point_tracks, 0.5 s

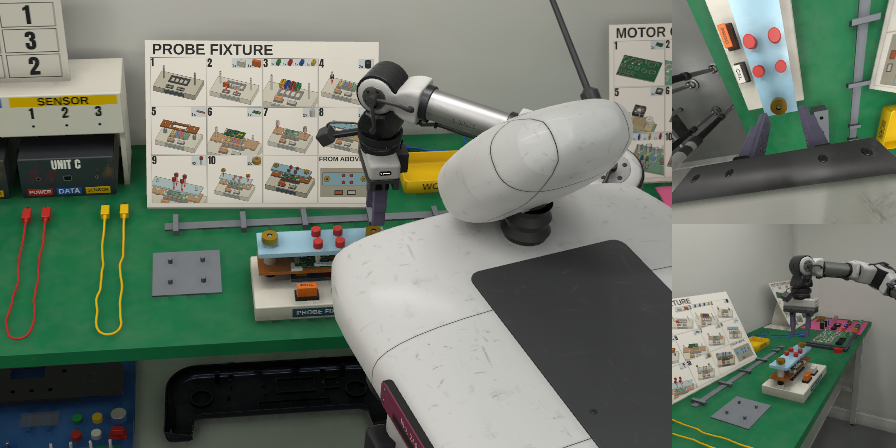R 64 -25 1813, -3 80 59, -14 -59 79, 41. Camera 1205, 3 -80 -60
0: (378.5, 145.2, 1.742)
1: (377.7, 218.9, 1.789)
2: (371.3, 197.0, 1.838)

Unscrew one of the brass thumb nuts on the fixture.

0: (377.6, 158.0, 1.745)
1: (376.1, 230.6, 1.794)
2: (370.8, 209.2, 1.840)
